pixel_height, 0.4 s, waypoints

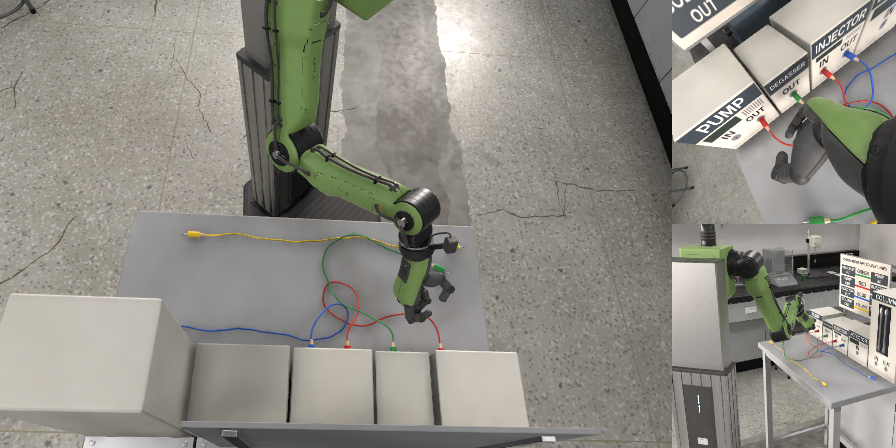R 278 910 302, 71 67 -21, -64 49 -60, 14, tips 17 26 106, 17 68 108, 7 44 74, -10 40 66. Base. Camera 1008, 8 88 46, 100 -9 0

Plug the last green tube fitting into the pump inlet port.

R437284093481455512501t500500500i500500500m500500500r500500500
